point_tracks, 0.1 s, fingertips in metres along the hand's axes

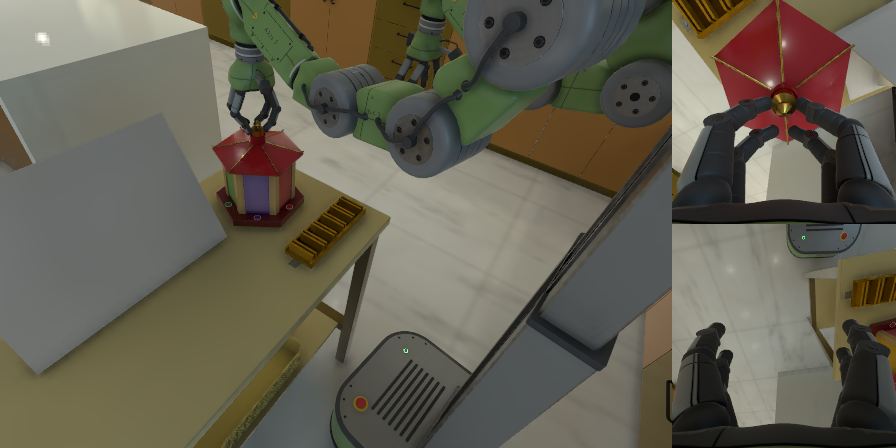R 205 -342 983, -10 72 69, -67 47 -58, 126, tips 18 -74 147, 18 74 147, -18 74 147, -18 -74 147. L -188 -232 871, -10 72 69, -89 25 -39, 24, tips 19 19 147, 18 -20 146, -18 -13 145, -18 13 144. Base. Camera 1480, 10 -71 -69
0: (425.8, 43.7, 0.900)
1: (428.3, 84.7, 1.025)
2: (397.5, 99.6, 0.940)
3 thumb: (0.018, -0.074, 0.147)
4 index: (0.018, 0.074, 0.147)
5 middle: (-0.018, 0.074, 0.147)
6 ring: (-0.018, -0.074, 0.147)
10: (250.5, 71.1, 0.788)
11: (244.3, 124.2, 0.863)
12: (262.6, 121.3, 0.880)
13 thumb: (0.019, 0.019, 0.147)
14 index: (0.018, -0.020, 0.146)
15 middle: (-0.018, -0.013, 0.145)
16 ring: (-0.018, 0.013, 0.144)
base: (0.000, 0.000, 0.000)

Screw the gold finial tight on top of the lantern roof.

0: (425.7, 43.7, 0.900)
1: (428.2, 84.7, 1.025)
2: (397.4, 99.6, 0.941)
10: (254.9, 71.2, 0.791)
11: (251.2, 122.1, 0.873)
12: (263.5, 123.3, 0.874)
13 thumb: (0.018, 0.014, 0.145)
14 index: (0.018, -0.013, 0.144)
15 middle: (-0.018, -0.014, 0.145)
16 ring: (-0.018, 0.015, 0.145)
